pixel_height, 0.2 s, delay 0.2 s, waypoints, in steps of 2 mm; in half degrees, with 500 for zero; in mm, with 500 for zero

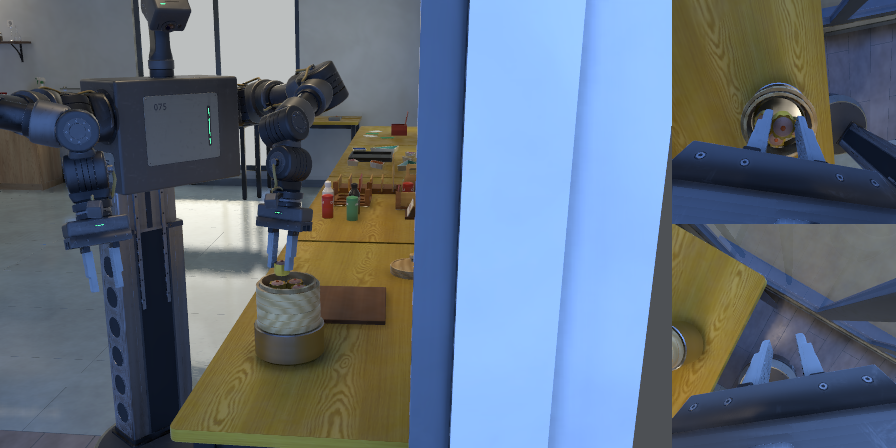R -424 414 1168, 18 95 -24, -81 0 -59, 34. L -117 431 1336, -9 98 -17, -87 0 50, 31. Camera 1382, 0 25 97, 100 0 0

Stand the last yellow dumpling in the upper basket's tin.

R106282484 L279263476499501500499
